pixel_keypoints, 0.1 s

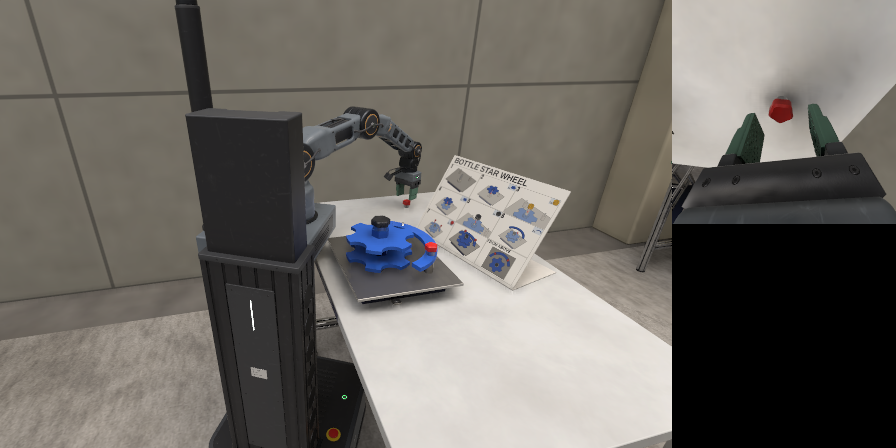R 292 -123 1557, 1 90 43, -64 -32 69, 56. Base. Camera 607, 0 -91 -42

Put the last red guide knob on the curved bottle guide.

R572416501577460501563453501
